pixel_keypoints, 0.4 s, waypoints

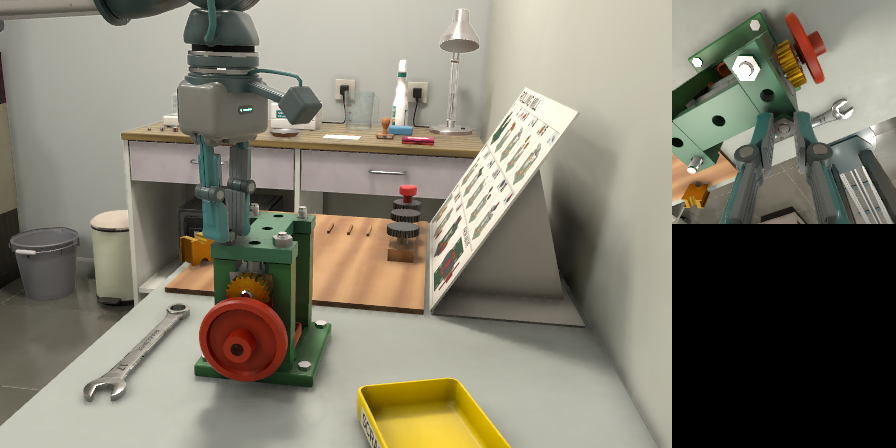R -106 -2 610, -3 96 28, -57 21 -80, 16. Base. Camera 336, 3 -96 -28

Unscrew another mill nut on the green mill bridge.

R388309502388493492393500511 B500500500
